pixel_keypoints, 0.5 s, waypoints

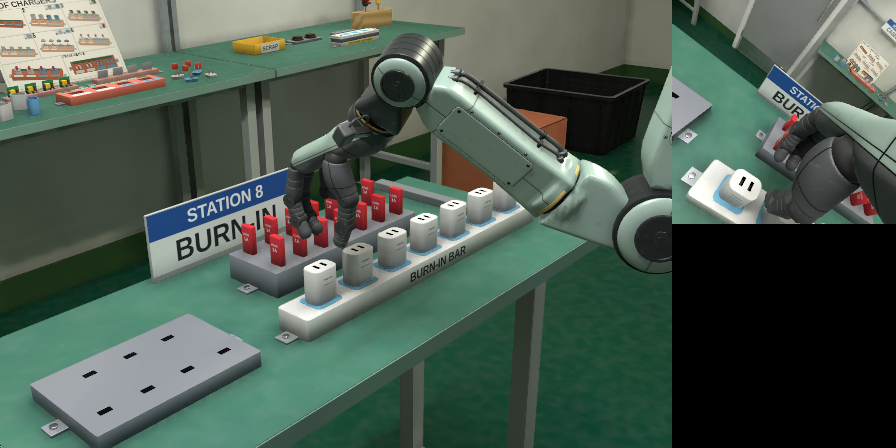R -15 8 1093, 2 92 39, -72 -26 64, 36, tips 19 28 149, 31 83 150, 8 84 150, -13 48 80. Camera 540, -3 -93 -38

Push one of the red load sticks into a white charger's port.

R486380502504514500473497503t500494501i499509502m499494496r500500500
